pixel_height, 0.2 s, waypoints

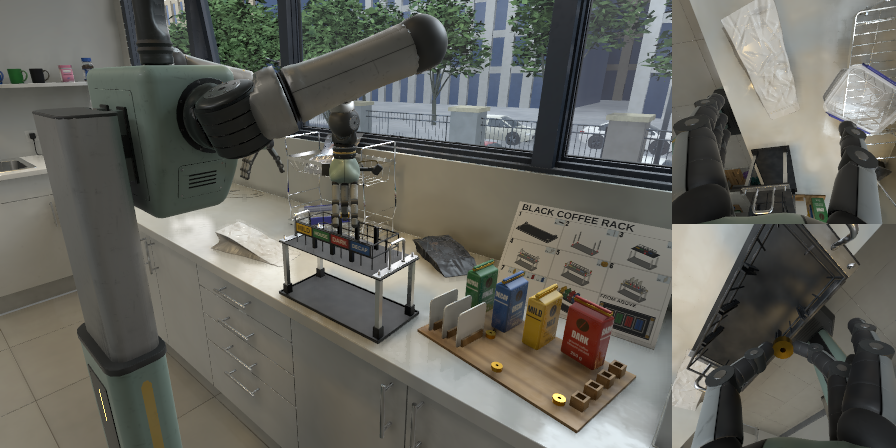R 17 353 1057, 0 100 -1, -1 -1 -100, 18, tips 0 -20 144, 23 78 145, 0 16 146, -23 84 143. L -276 351 1549, 0 100 0, 83 0 55, 126, tips 0 76 145, 23 -74 147, 0 -74 147, -23 -74 147. Base. Camera 661, -1 34 94, 100 2 0

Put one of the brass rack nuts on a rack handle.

R327208310500489501486t500512496i500500500m500483493r500505496 L262171310 B500500500
